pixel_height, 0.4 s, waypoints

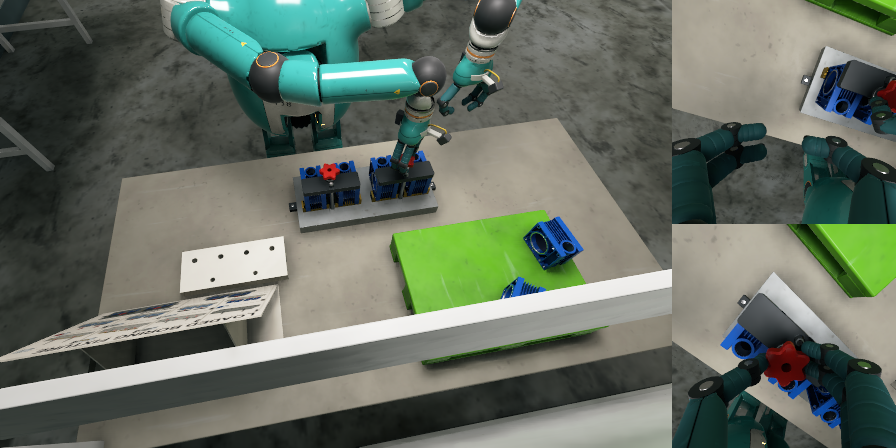R 167 662 564, 1 100 -1, -56 0 -83, 32, tips 0 -22 144, 12 27 146, -12 26 146. L 294 601 669, 0 100 0, -91 0 -42, 33, tips 0 26 129, 12 -25 131, -12 -24 130. Base. Camera 822, -1 87 50, 100 1 0

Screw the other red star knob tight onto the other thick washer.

R405159161501586500495t500499500i500501500m500501500 L457109221500500500499t500500500i500500500m500500500
